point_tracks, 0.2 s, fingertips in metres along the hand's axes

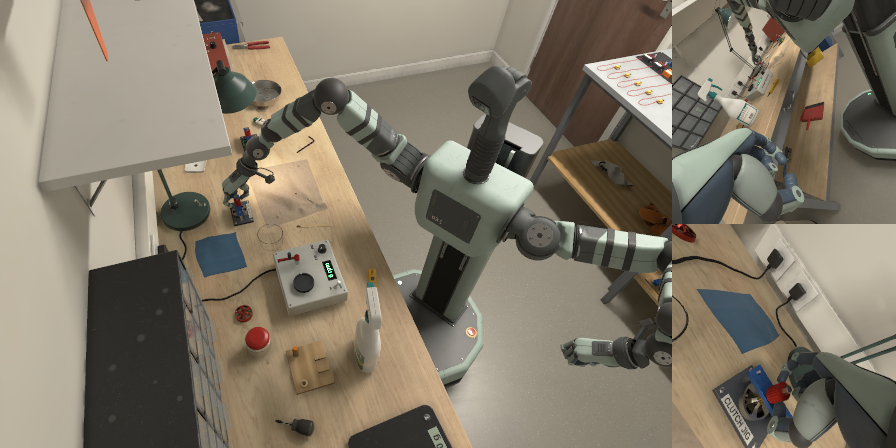R -311 -70 1393, -2 61 79, -88 36 -30, 10, tips 9 24 90, 22 55 92, 6 38 59, -9 35 53. L 564 319 1035, -2 61 79, 94 29 -20, 6, tips 14 -26 90, 15 -53 92, 5 -36 63, -9 -34 56. Base. Camera 1115, 2 -62 -79
0: (230.3, 174.3, 1.298)
1: (241.2, 199.2, 1.398)
2: (232.3, 202.5, 1.389)
3 thumb: (0.009, 0.024, 0.090)
4 index: (0.022, 0.055, 0.092)
5 middle: (0.006, 0.038, 0.059)
6 ring: (-0.009, 0.035, 0.053)
10: (599.6, 337.6, 0.941)
11: (580.3, 360.3, 1.033)
12: (568.6, 356.4, 1.038)
13 thumb: (0.014, -0.026, 0.090)
14 index: (0.015, -0.053, 0.092)
15 middle: (0.005, -0.036, 0.063)
16 ring: (-0.009, -0.034, 0.056)
base: (0.000, 0.000, 0.000)

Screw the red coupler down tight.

0: (230.2, 174.2, 1.298)
1: (240.1, 199.6, 1.396)
2: (233.3, 202.1, 1.389)
3 thumb: (0.006, 0.030, 0.089)
4 index: (0.023, 0.048, 0.090)
5 middle: (0.006, 0.038, 0.058)
10: (599.5, 337.5, 0.941)
11: (580.1, 360.2, 1.033)
12: (568.7, 356.4, 1.038)
14 index: (0.014, -0.053, 0.092)
15 middle: (0.005, -0.036, 0.062)
